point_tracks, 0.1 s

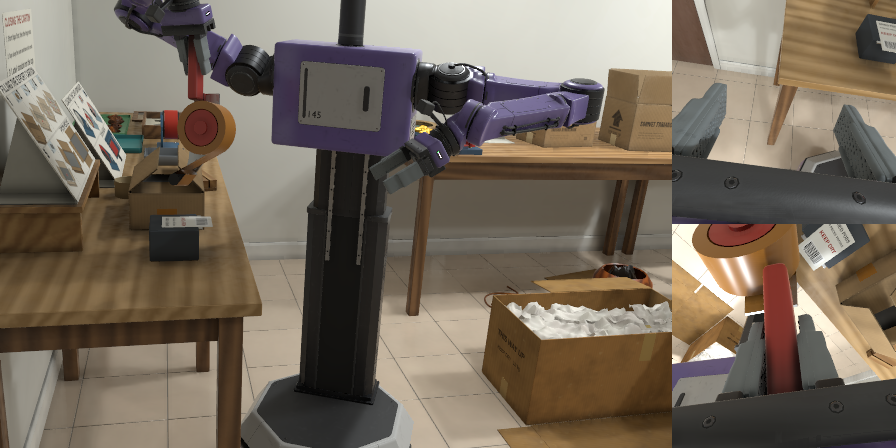R -285 -321 1391, 11 86 49, -96 -4 29, 26. L 95 -90 1325, -86 52 0, -20 -32 93, 94. Base. Camera 589, 6 -95 -31
0: (183.4, 7.3, 1.332)
1: (206.5, 66.5, 1.384)
2: (186.3, 67.1, 1.398)
10: (435.7, 145.2, 1.326)
11: (375.9, 169.7, 1.378)
12: (391.3, 184.7, 1.272)
base: (0.000, 0.000, 0.000)

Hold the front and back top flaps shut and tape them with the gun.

0: (183.5, 6.3, 1.334)
1: (204.5, 65.6, 1.387)
2: (188.7, 66.2, 1.397)
10: (435.7, 144.7, 1.327)
11: (376.0, 169.2, 1.379)
12: (391.4, 184.1, 1.274)
base: (-0.016, 0.000, -0.039)
